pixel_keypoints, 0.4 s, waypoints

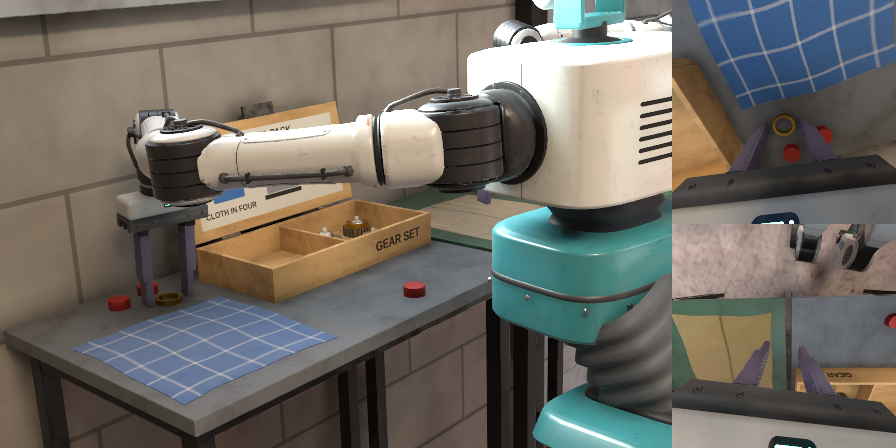R 276 -54 1566, -5 91 40, -80 20 -56, 52. L -261 107 1423, -1 94 34, -80 20 -56, 56. Base. Camera 486, -5 -96 -27

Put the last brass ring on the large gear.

R668351500674445500644457500 L328493500322605508343597492
